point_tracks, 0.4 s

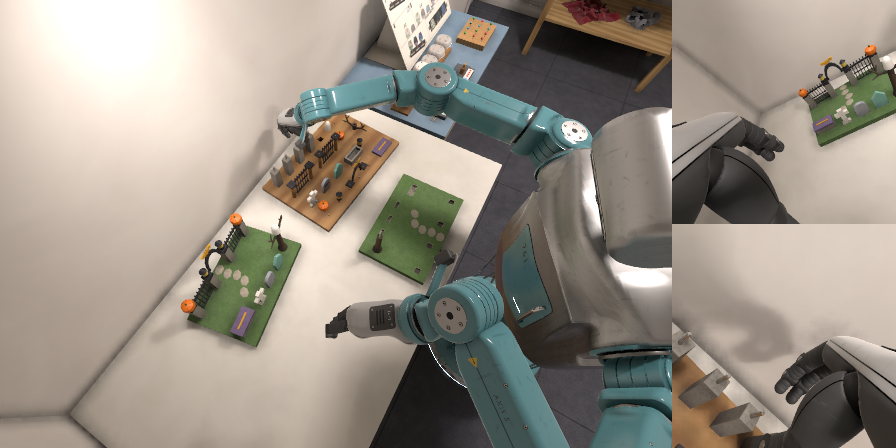R -115 -255 1035, 13 33 94, -81 -51 29, 46, tips 15 16 125, 21 77 125, 4 77 125. L 55 177 602, 2 45 89, 100 -1 -2, 96, tips 15 12 123, 21 -106 124, 4 -106 125. Base. Camera 941, -2 -45 -89
0: (285.4, 111.2, 0.923)
1: (304.7, 141.5, 1.026)
2: (287.3, 131.7, 1.045)
3: (0.015, 0.016, 0.125)
4: (0.021, 0.077, 0.125)
5: (0.004, 0.077, 0.125)
10: (372.0, 309.9, 0.495)
11: (400.9, 325.7, 0.601)
12: (333.3, 326.3, 0.603)
13: (0.015, 0.012, 0.123)
14: (0.021, -0.106, 0.124)
15: (0.004, -0.106, 0.125)
base: (0.000, 0.000, 0.000)

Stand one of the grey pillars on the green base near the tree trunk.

0: (284.6, 113.7, 0.934)
1: (303.7, 143.3, 1.037)
2: (286.3, 133.4, 1.056)
3: (0.016, 0.016, 0.125)
10: (372.1, 310.1, 0.495)
11: (401.0, 325.8, 0.601)
12: (333.4, 326.3, 0.603)
